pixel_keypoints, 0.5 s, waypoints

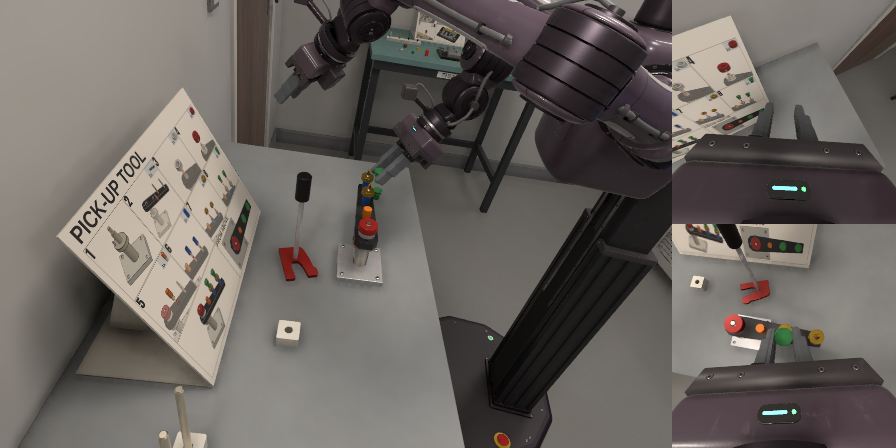R 88 -100 836, -70 63 33, -21 -63 75, 22. L -87 -240 771, -63 36 69, 52 -47 72, 30. Base. Camera 584, 14 -77 -62

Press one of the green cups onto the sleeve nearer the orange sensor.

R582362498538429508535420488 L492241500460299500444309500 B500500500
